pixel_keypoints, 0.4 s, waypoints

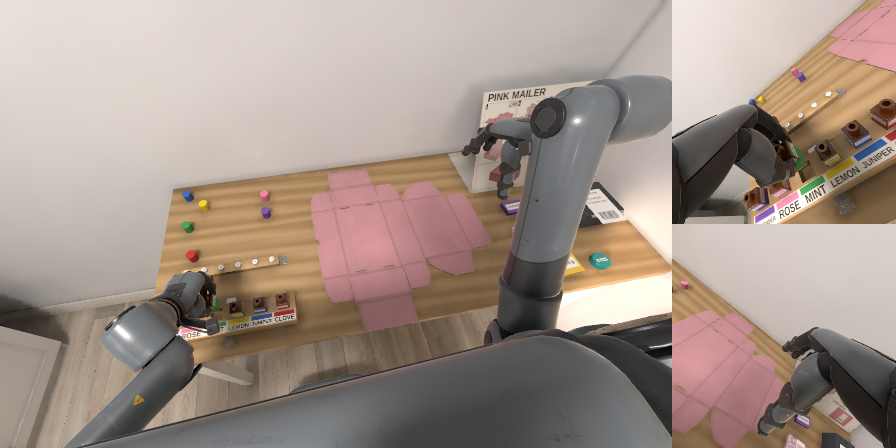R 291 -105 541, 0 56 83, -21 -81 54, 96, tips 17 -13 122, 29 106 123, 6 107 125, -18 107 121. L -285 171 620, -1 54 84, 18 83 -53, 23, tips 16 -27 123, 25 -67 124, 6 -67 124, -14 -42 56. Base. Camera 712, 0 -56 -83

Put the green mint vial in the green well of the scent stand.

R683336502 L348597524372633527372615514t501486496i500507498m500507498r500500500 B500500500
